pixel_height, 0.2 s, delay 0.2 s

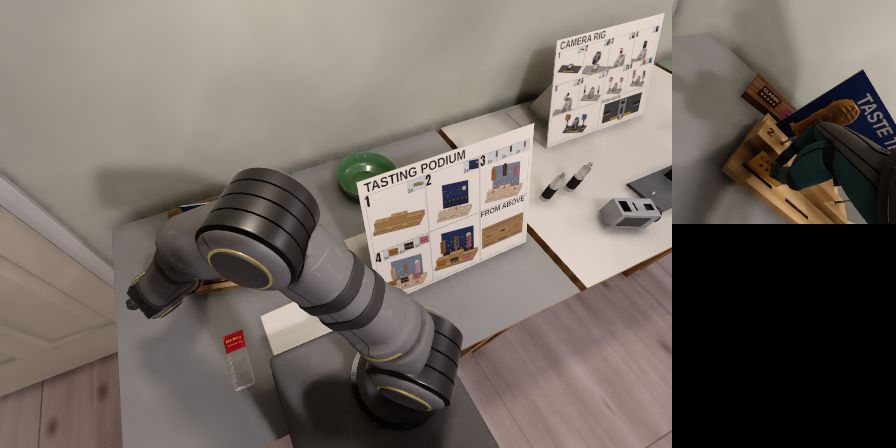R -277 656 319, 7 99 7, -5 -7 100, 0, tips 13 33 104, 14 44 105, 5 38 54. Base. Head -23 55. Camera 722, 0 82 57, 100 0 0

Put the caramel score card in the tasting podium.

R209273062499501500500t500504499i501495498m500499501 B500500500 E501499
